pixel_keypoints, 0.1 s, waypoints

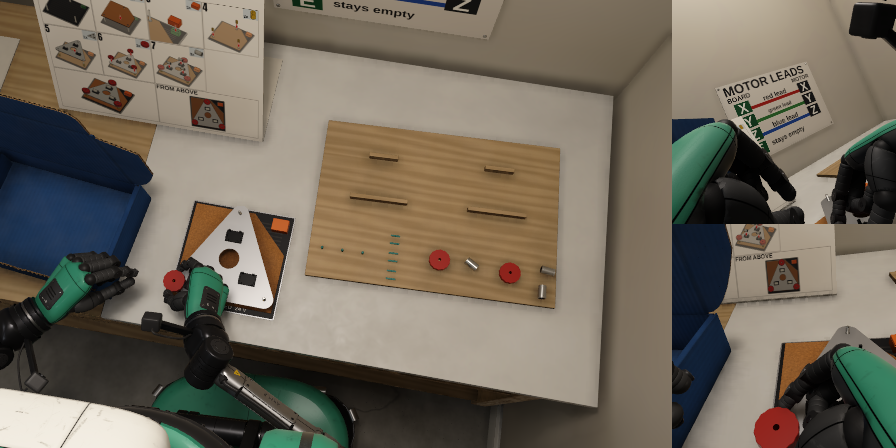R -282 100 1111, -63 -4 77, 40 -88 28, 20, tips 15 21 124, 15 70 125, 6 44 66, -10 41 59, -22 41 54. L -341 88 1036, 68 -14 72, -40 75 53, 0, tips 15 -36 125, 16 -57 125, 6 -44 74, -10 -40 66, -22 -39 60. Base. Camera 1146, 0 -31 -95

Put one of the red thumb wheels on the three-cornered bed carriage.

R373596501337592503344574499t500505499i500494499m500500500r500500500l500500500 L222603499292585500295572500t500500500i500500500m500500500r500500500l500500500 B500500500
